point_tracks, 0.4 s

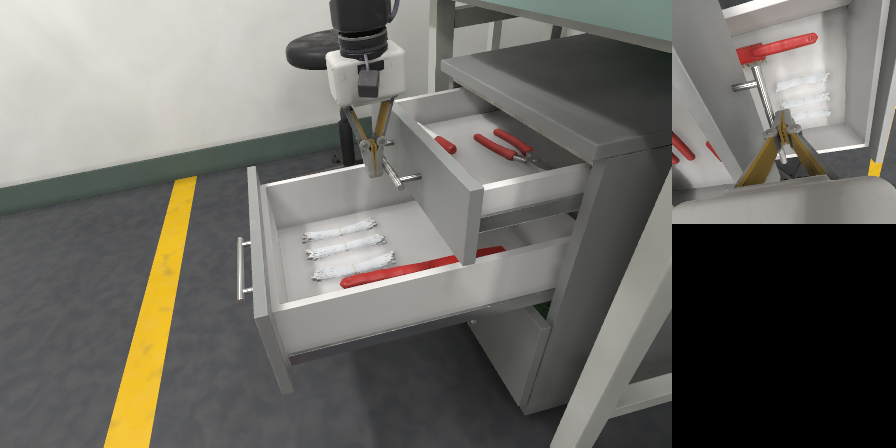R 61 -94 636, 13 76 63, -97 23 -8, 0. Camera 510, -12 -80 -59
0: (366.5, 92.7, 0.559)
1: (378.5, 163.4, 0.636)
2: (366.6, 166.1, 0.635)

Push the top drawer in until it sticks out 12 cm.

0: (383.0, 89.7, 0.562)
1: (393.3, 160.2, 0.639)
2: (381.5, 163.0, 0.637)
